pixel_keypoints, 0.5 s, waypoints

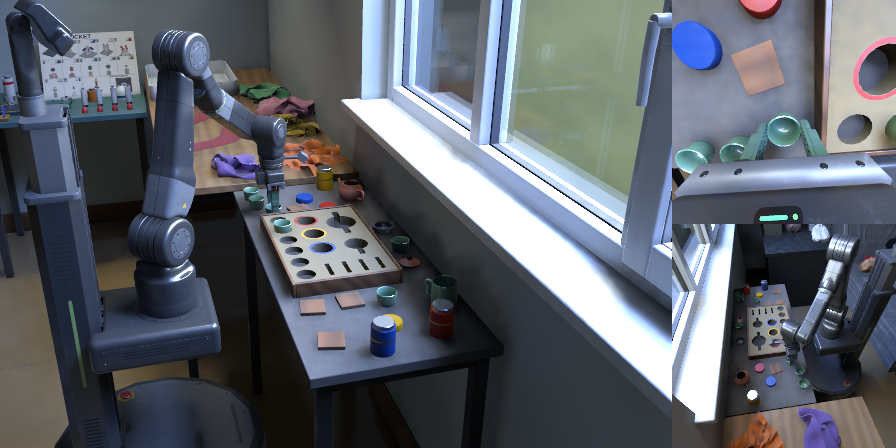R -176 -47 2040, 0 91 42, 27 40 -88, 45. Base. Camera 1584, 0 -91 -42

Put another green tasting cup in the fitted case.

R435388482435444480439454484
